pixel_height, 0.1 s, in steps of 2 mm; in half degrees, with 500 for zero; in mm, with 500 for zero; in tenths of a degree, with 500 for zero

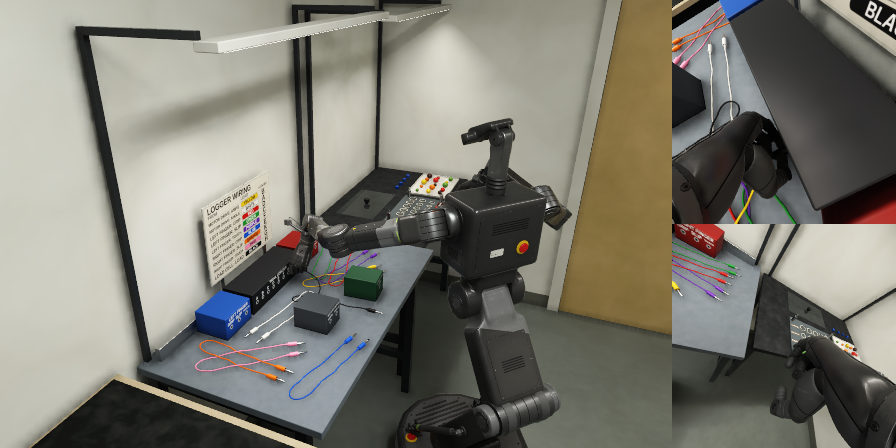R 544 893 2070, 0 100 0, -69 -1 73, 17, tips 17 25 106, 17 69 108, 6 44 75, -10 40 66, -22 39 60. L -169 1097 1884, -7 92 40, 41 -33 85, 0, tips 15 -37 105, 18 -59 107, 6 -45 62, -10 -43 56, -22 -42 51. Base. Camera 1947, 0 43 90, 100 1 0

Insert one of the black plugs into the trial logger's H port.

R464205527500500500501t500500500i500500500m500500500l500500499 L296270425500500500500t506479487i505520487m500500500r500500500l500500500 B500500500
